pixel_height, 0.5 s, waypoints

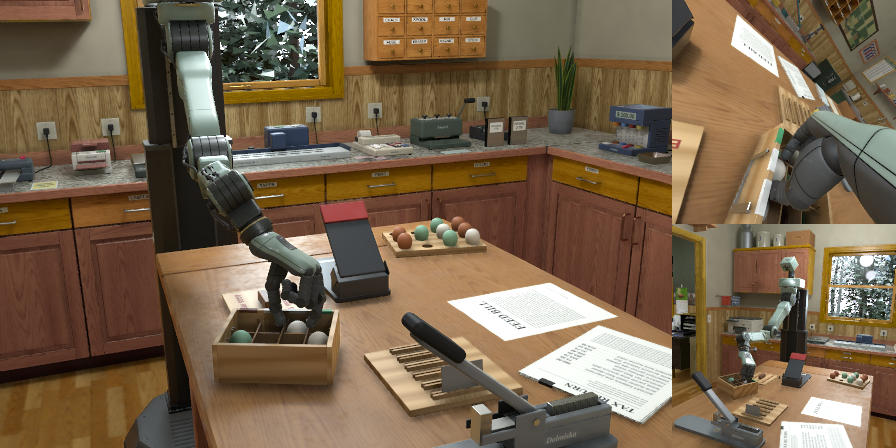R -86 505 1138, -4 98 -21, 97 -2 -24, 23, tips 19 27 149, 20 85 150, 8 54 82, -14 50 73. Base. Camera 574, -1 27 96, 100 2 0

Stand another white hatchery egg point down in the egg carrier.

R295301100501500499502t500498500i499502500m499499508r500498507 B500500500
